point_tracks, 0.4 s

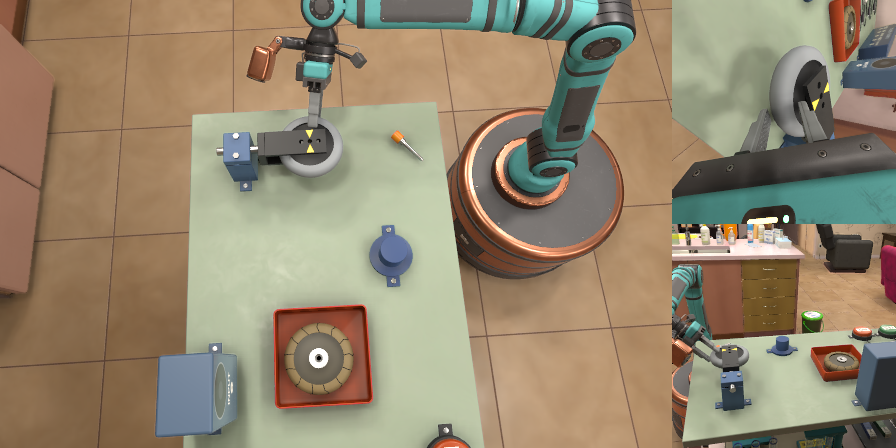R -47 -229 1019, -10 90 43, -9 42 -90, 40. Camera 1996, 0 -28 -96
0: (318.2, 59.9, 0.967)
1: (315.3, 114.8, 1.046)
2: (311.5, 120.8, 0.992)

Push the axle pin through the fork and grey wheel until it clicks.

0: (324.3, 44.6, 0.948)
1: (321.4, 100.8, 1.030)
2: (316.9, 107.1, 0.978)
